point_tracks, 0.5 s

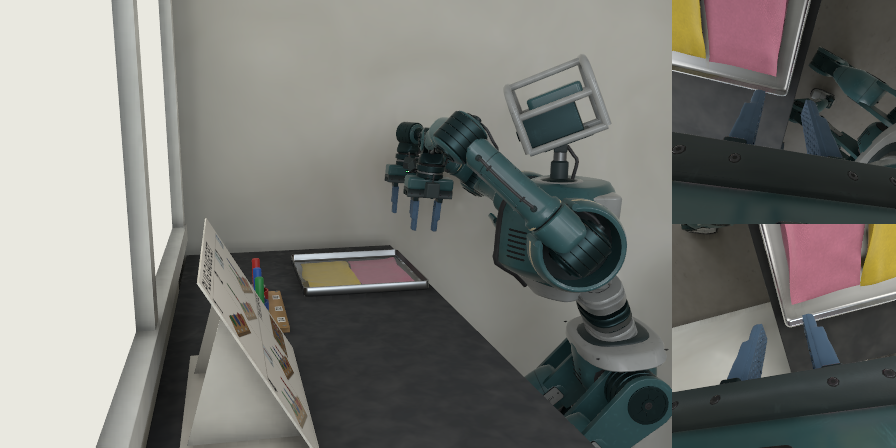R 187 -42 1941, -8 99 15, -99 -5 -16, 40. L 216 4 1721, -8 97 23, 99 5 15, 40. Base. Camera 1357, -1 -98 -20
0: (406.3, 164.8, 1.922)
1: (412.8, 208.6, 1.945)
2: (391.9, 207.4, 1.936)
10: (428.5, 176.5, 1.694)
11: (434.8, 225.2, 1.726)
12: (411.0, 223.9, 1.717)
base: (0.000, 0.000, 0.000)

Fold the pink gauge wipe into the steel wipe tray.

done
